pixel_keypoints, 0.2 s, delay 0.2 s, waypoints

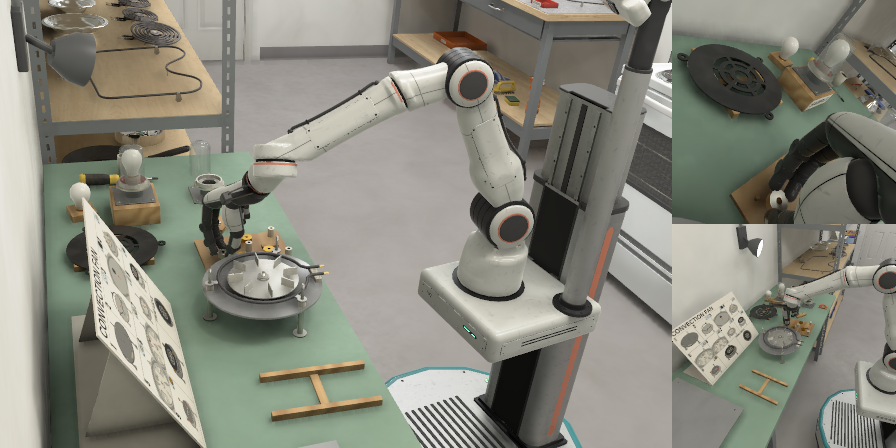R -250 57 1674, -8 88 47, -71 -38 59, 18, tips 21 47 176, 33 86 178, 9 86 178, -14 60 80, -31 59 73. Base. Camera 919, 8 -87 -48

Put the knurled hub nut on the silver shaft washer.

R388458497391532500385526494t501507498i499497499m500497498r500502499l501500500 B500500500
